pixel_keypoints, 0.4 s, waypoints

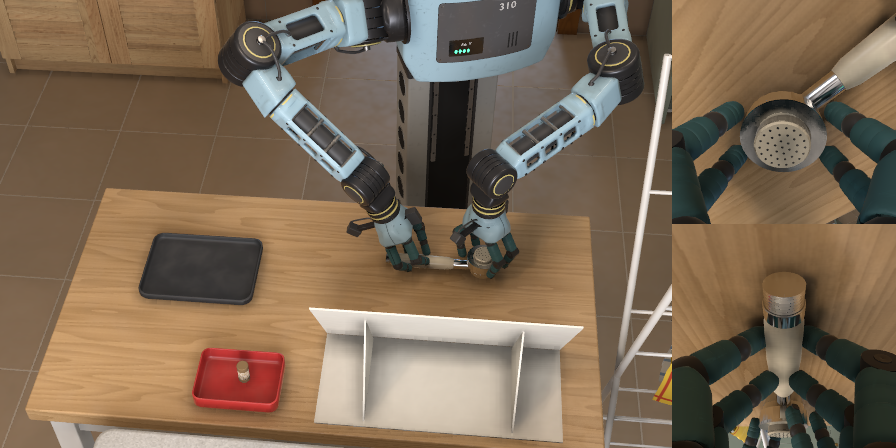R 155 64 2033, 46 64 61, 12 -73 67, 18, tips 19 -17 130, 19 17 130, -19 11 129, -19 -12 128. L 279 62 2008, 4 68 73, -66 -53 52, 55, tips 19 36 130, 19 -36 131, -19 -36 131, -19 36 131. Base. Camera 1562, -3 -68 -73

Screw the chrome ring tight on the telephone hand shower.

R552488500578555503579542498t500529483i500456463m501468480r500534478 L650483500626549489665545510t500500500i500500500m500500500r500500500 B500500500
